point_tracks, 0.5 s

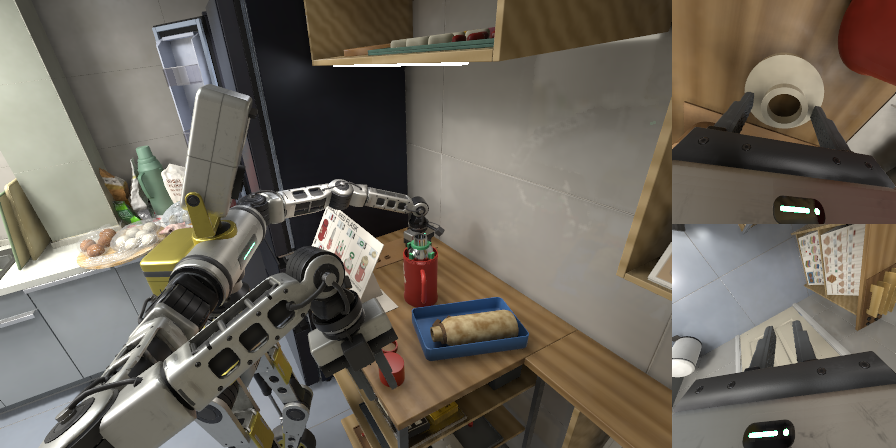R 64 237 506, 44 84 32, 88 -47 3, 25. L 318 123 1310, 12 88 46, -83 34 -44, 80. Base. Camera 1630, -12 -88 -46
0: (343.5, 322.5, 0.467)
1: (364.9, 390.4, 0.505)
2: (391.4, 375.9, 0.507)
10: (417.7, 227.5, 1.256)
11: (408.4, 260.1, 1.288)
12: (427.3, 250.1, 1.333)
base: (0.000, 0.000, 0.000)

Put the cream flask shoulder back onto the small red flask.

0: (343.3, 322.5, 0.467)
1: (364.8, 390.4, 0.505)
2: (391.3, 375.8, 0.507)
10: (417.7, 227.8, 1.256)
11: (412.3, 258.3, 1.297)
12: (423.6, 252.3, 1.324)
